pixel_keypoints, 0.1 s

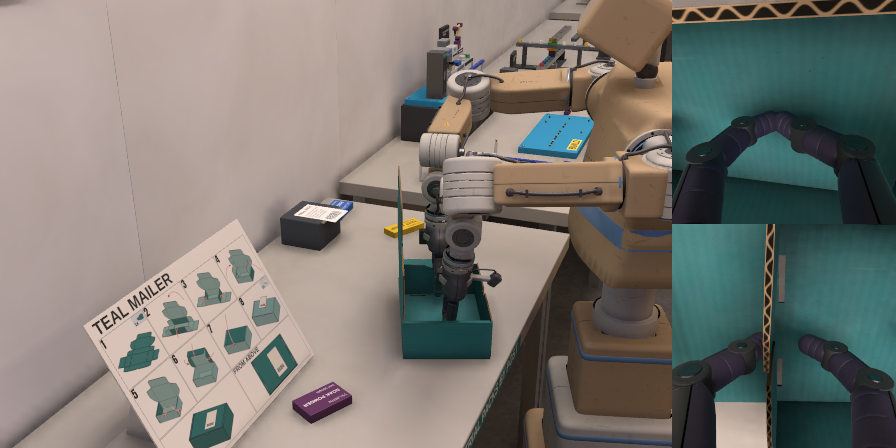R 219 134 1758, 3 92 40, -5 40 -92, 20, tips 0 -18 146, 0 19 147. L 222 200 1635, -6 82 57, -5 57 -82, 0, tips 0 0 143, 0 -10 145. Base. Camera 1662, -3 -92 -40

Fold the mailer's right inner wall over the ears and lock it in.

R601513502599585499600595503t500505500i500495500 L617584502609659501609649501t500483489i500535478 B500500500
